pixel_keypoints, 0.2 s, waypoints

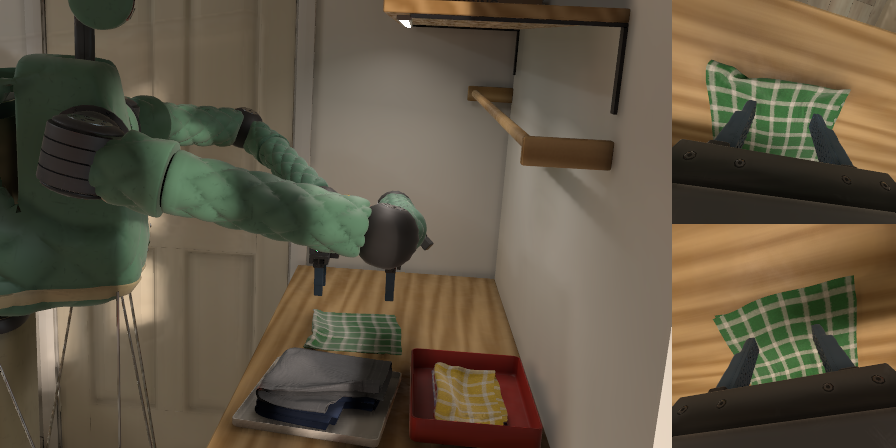R 132 165 1960, -4 97 25, -8 25 -97, 66. L -40 153 1973, -4 97 26, 9 -25 96, 66. Base. Camera 1529, 5 -97 -23

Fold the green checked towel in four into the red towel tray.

R557530503552591502554608502 L486524499485585498483602498
